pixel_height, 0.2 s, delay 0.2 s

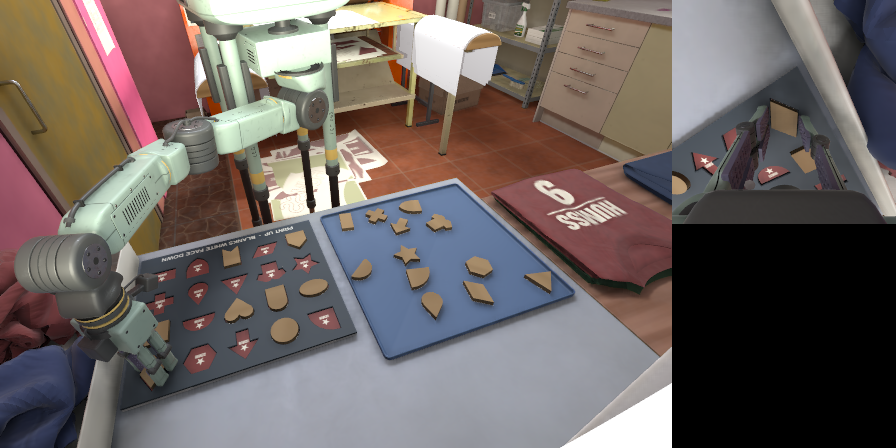R -333 527 282, 0 100 1, -97 0 25, 38. Base. Camera 558, -3 65 76, 100 5 0

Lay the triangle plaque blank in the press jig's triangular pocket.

R148361040500500500500 B500500500
